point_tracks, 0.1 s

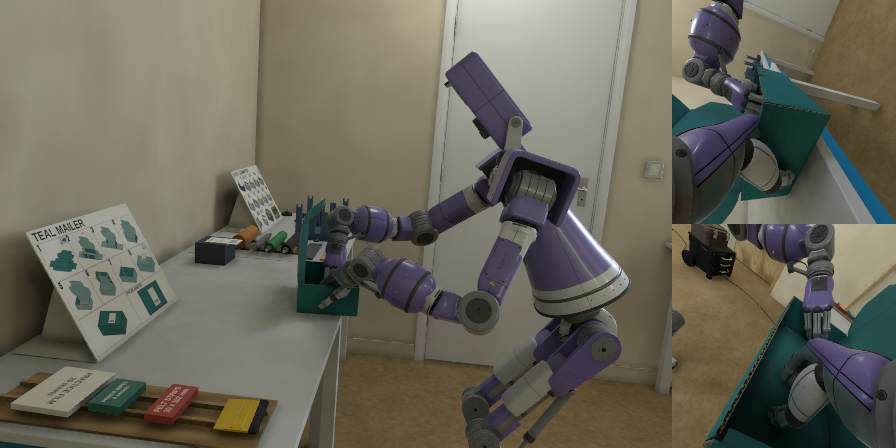R 3 196 1740, -7 97 23, -10 22 -97, 41, tips 15 19 124, 21 75 126, 4 74 125, -13 75 122. L -37 218 1563, -68 70 21, -5 24 -97, 5, tips 15 -37 123, 21 -56 126, 4 -57 125, -13 -58 121. Base. Camera 1314, 6 -98 -19
0: (338.9, 249.8, 1.712)
1: (337.0, 284.7, 1.769)
2: (335.0, 291.3, 1.710)
3: (0.015, 0.019, 0.124)
4: (0.021, 0.075, 0.126)
5: (0.004, 0.074, 0.125)
6: (-0.013, 0.075, 0.122)
10: (351.6, 273.0, 1.538)
11: (320.9, 304.9, 1.551)
12: (321.6, 301.5, 1.575)
13: (0.015, -0.037, 0.123)
14: (0.021, -0.056, 0.126)
15: (0.004, -0.057, 0.125)
16: (-0.013, -0.058, 0.121)
base: (0.000, 0.000, 0.000)

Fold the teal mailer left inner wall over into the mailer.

0: (338.6, 254.1, 1.715)
1: (337.2, 288.0, 1.775)
2: (335.3, 295.2, 1.717)
3: (0.015, 0.019, 0.125)
4: (0.021, 0.073, 0.127)
10: (350.6, 278.0, 1.539)
11: (319.8, 309.4, 1.553)
12: (320.4, 306.7, 1.573)
13: (0.016, -0.044, 0.120)
14: (0.021, -0.049, 0.123)
15: (0.004, -0.054, 0.124)
16: (-0.013, -0.057, 0.121)
